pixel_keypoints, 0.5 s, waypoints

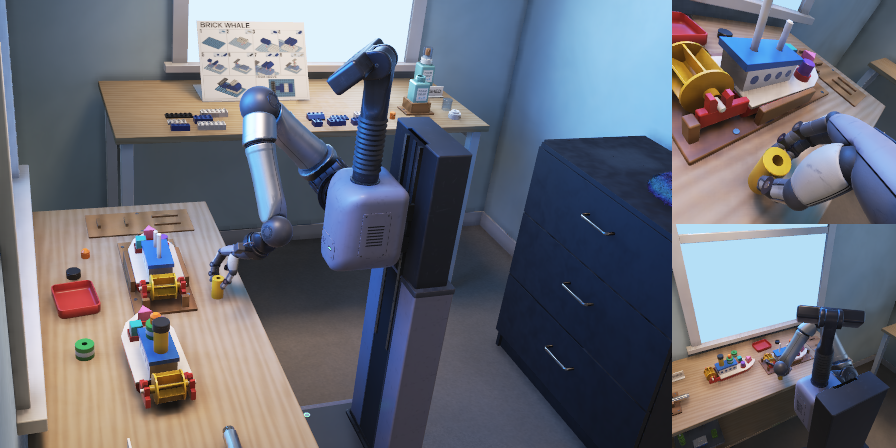R -269 132 1892, -40 90 19, -63 -42 65, 21, tips 13 23 104, 20 57 105, 5 56 105, -8 34 52. Base. Camera 1063, 11 -88 -46

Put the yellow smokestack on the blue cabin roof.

R385460480370537483364529477t501515496i499491498m500492497r500500498 B500500500
